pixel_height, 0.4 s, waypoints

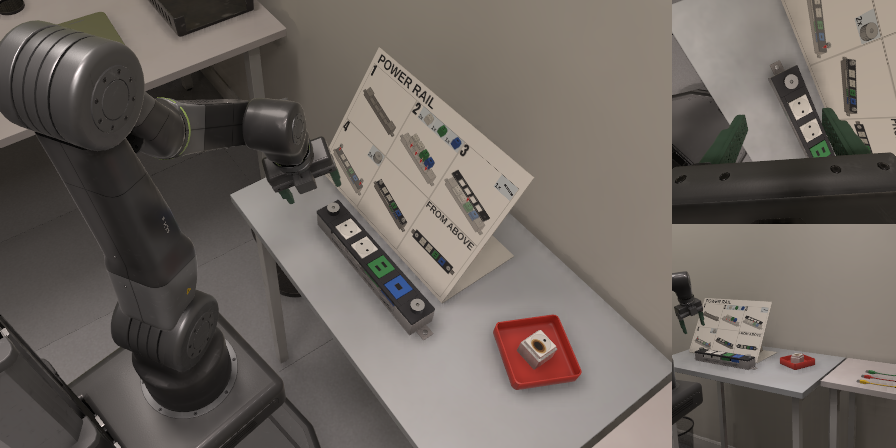R -39 831 715, 21 94 27, 94 -27 23, 80. Camera 1005, 0 80 61, 100 0 0

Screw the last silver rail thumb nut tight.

R310187180502500497500
